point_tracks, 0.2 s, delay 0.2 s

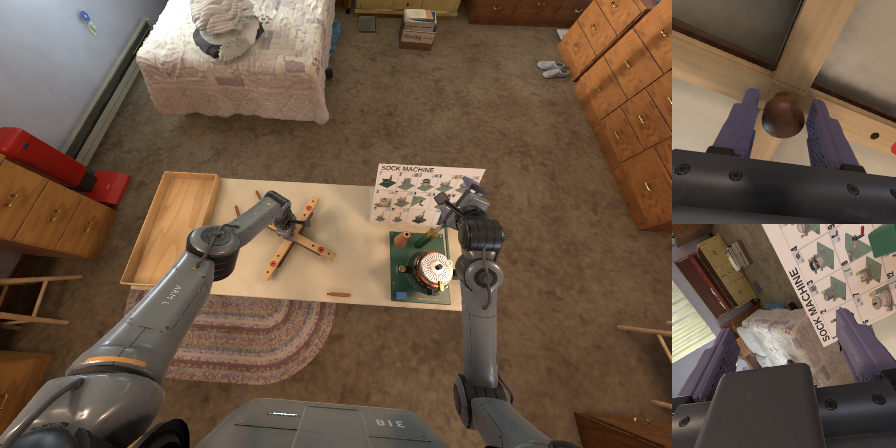R 350 -81 655, 21 -51 84, -34 76 55, 94. L -199 40 993, 0 36 93, -27 90 -35, 46. Base. Camera 1014, 0 -36 -93
0: (467.2, 215.0, 0.554)
1: (468.5, 178.1, 0.623)
2: (443.5, 210.7, 0.686)
10: (284.0, 222.1, 0.881)
11: (287.3, 238.9, 0.982)
12: (292.3, 225.2, 1.005)
base: (0.000, 0.000, 0.000)

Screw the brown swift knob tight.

10: (284.2, 222.1, 0.881)
11: (288.9, 239.2, 0.981)
12: (291.0, 225.0, 1.005)
